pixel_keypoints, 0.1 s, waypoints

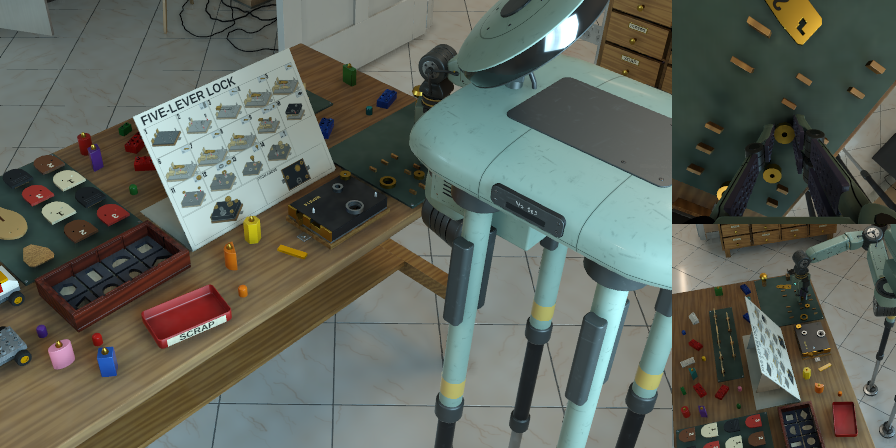R 224 -158 2008, 0 78 62, 97 16 -20, 23. Base. Camera 1960, 0 -78 -63

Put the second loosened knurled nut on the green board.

R597334500581397501604402500 B500500500
